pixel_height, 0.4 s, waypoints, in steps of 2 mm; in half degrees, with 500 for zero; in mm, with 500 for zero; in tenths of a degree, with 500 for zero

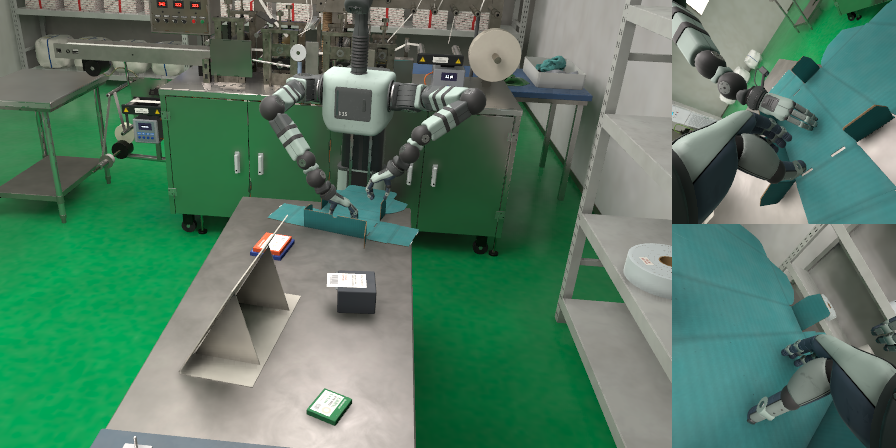R 54 1001 2101, 3 100 1, 99 -3 16, 81, tips 14 -9 104, 18 82 106, 3 90 104, -11 84 102. L 184 882 2053, 1 100 0, 98 -1 -21, 31, tips 13 -18 105, 17 -61 106, 4 -61 105, -11 -62 102. Base. Camera 1814, 1 44 90, 100 -3 0

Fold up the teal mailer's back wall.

R340221399501500500487t499518503i500495501m500494502r500499500 L384192452501527500499t500500500i500501500m500500500r500500500 B500500500
